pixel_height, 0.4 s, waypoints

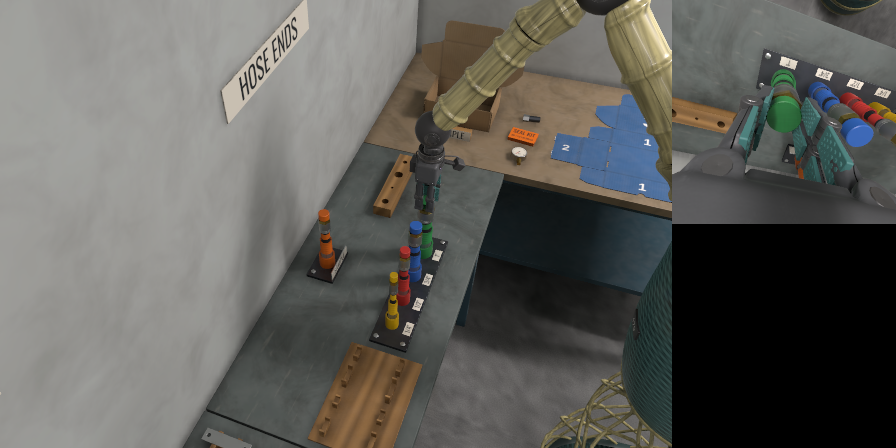R 195 1169 1207, 0 100 -1, -38 -1 -92, 35. Base. Camera 1388, -3 72 69, 100 4 0

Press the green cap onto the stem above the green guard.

R426202205500500500466 B500500500
